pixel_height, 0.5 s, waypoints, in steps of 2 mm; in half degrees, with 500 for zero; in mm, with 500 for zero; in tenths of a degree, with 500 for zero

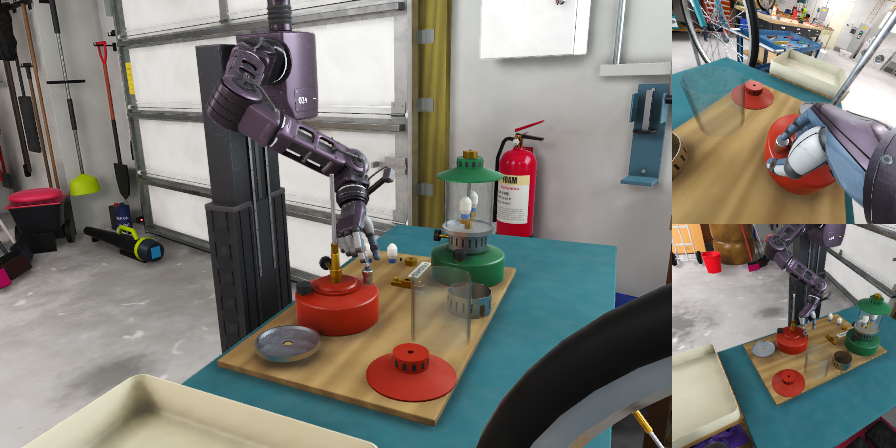R 53 347 950, 38 90 -20, -46 -1 -89, 19, tips 13 18 104, 11 63 107, 5 37 62, -9 34 55, -18 33 50. Base. Camera 1281, -1 28 96, 100 4 0

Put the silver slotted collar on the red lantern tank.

R370255470501500499499t500499500i501498499m500500500r500500500l500500500 B500500500
